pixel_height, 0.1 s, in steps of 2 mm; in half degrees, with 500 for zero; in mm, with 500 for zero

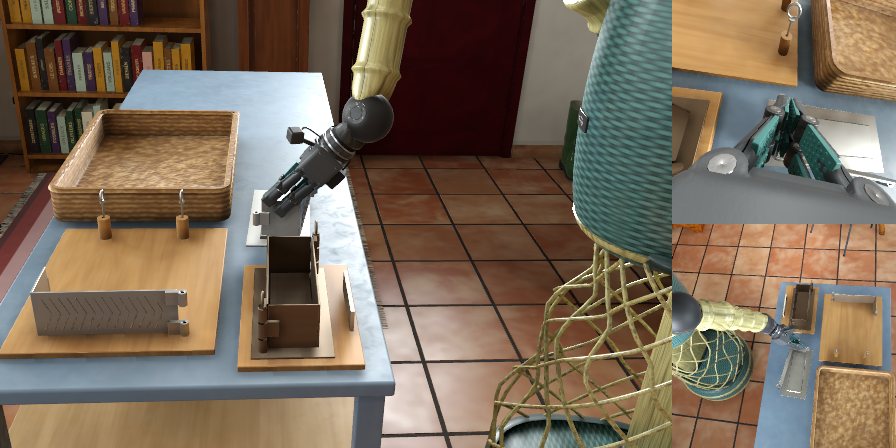R -83 554 1171, -66 74 7, 9 -1 100, 3. Camera 1459, 2 45 89, 100 -4 0

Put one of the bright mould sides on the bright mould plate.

R278201453501495500497
